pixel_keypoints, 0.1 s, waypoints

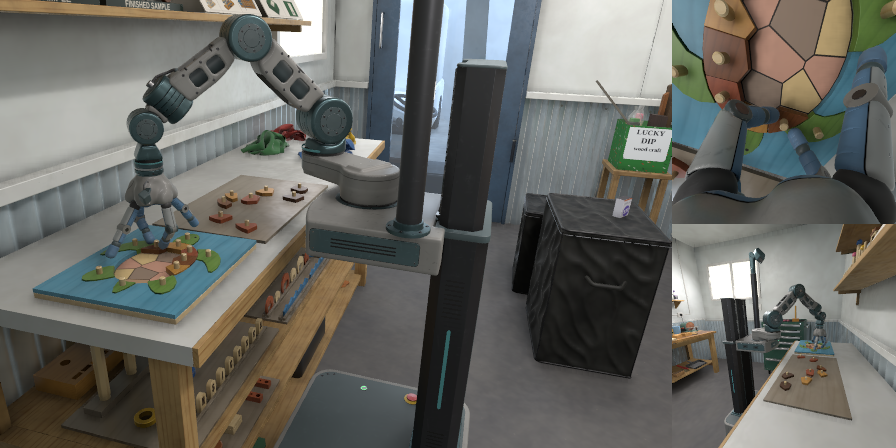R -415 36 1154, -4 93 36, -84 -23 49, 24, tips 0 -22 157, 115 0 146, 0 21 157, -114 0 146. Base. Camera 1309, 3 -93 -36

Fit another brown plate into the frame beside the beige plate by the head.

R315438495327517494313509497t500500500i508500493m500502501r491500493 B500500500
